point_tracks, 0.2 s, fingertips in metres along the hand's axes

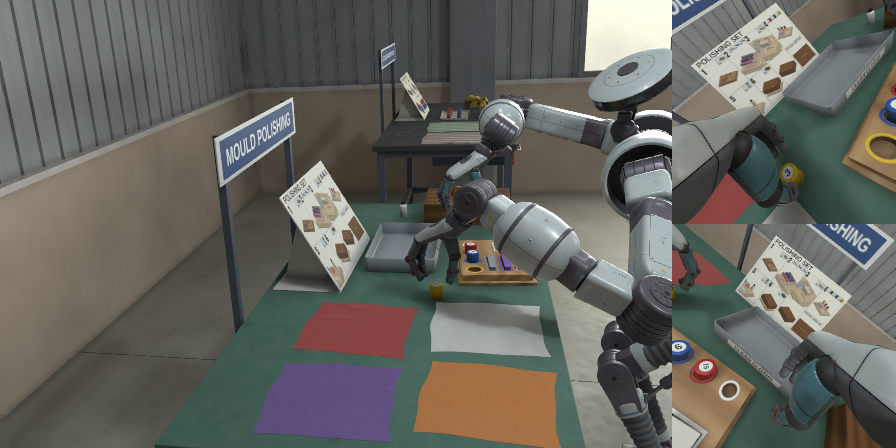R 385 -54 2025, 6 95 32, -100 5 4, 48, tips 21 24 153, 30 92 154, 6 92 154. L 256 128 1691, 6 95 32, 82 13 -56, 54, tips 21 -21 153, 30 -95 154, 6 -95 155. Base. Camera 733, -6 -95 -31
0: (461.0, 167.1, 1.987)
1: (472.0, 204.8, 2.024)
2: (449.7, 205.9, 2.026)
3 thumb: (0.021, 0.024, 0.153)
4 index: (0.030, 0.092, 0.154)
5 middle: (0.006, 0.092, 0.154)
10: (434.4, 229.0, 1.653)
11: (448.4, 275.9, 1.671)
12: (422.2, 270.8, 1.712)
13 thumb: (0.021, -0.021, 0.153)
14 index: (0.030, -0.095, 0.154)
15 middle: (0.006, -0.095, 0.155)
base: (0.000, 0.000, 0.000)

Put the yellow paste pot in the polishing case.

0: (461.0, 167.1, 1.987)
1: (472.0, 204.8, 2.023)
2: (449.7, 205.9, 2.026)
4 index: (0.030, 0.091, 0.154)
10: (434.6, 232.2, 1.655)
11: (448.5, 279.0, 1.673)
12: (422.4, 273.9, 1.714)
14 index: (0.030, -0.096, 0.155)
15 middle: (0.006, -0.096, 0.154)
